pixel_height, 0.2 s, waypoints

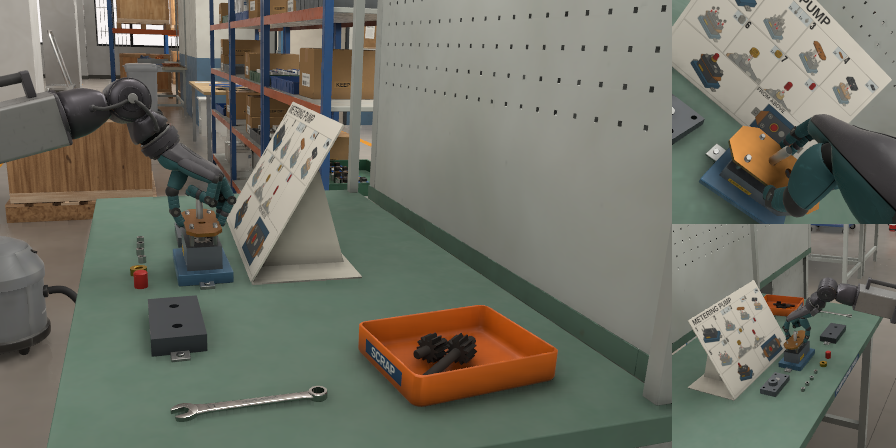R -223 293 1100, 1 100 0, 95 -1 30, 52, tips 15 14 122, 24 81 123, 6 81 123, -8 29 64, -17 31 57. Base. Camera 388, 1 26 97, 100 -3 0

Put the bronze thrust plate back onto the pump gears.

R199217094500501500485t502530492i499482498m499483496r500500499l501500502 B500500500
